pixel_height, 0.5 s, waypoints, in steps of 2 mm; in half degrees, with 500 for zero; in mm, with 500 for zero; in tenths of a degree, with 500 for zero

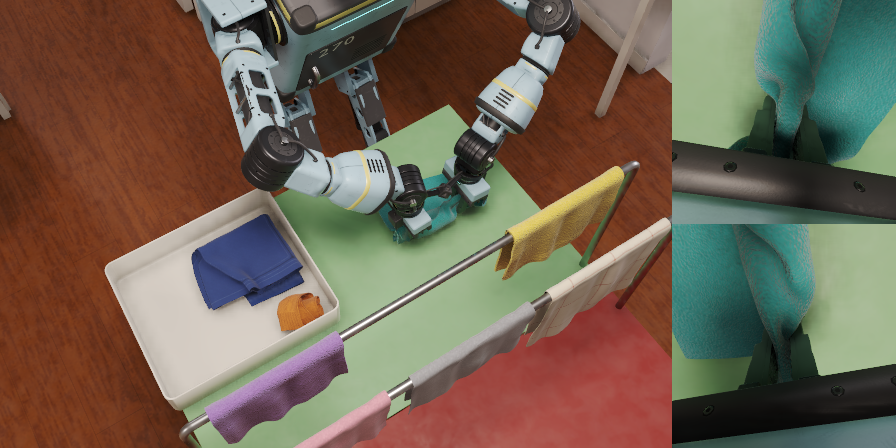R 102 1556 848, 7 100 5, 52 1 -86, 12. L 219 1560 916, -9 99 -6, -52 1 86, 17. Base. Camera 2372, -4 87 49, 100 4 0

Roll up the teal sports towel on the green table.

R409230406499501501562 L457204405501501498540 B500500500
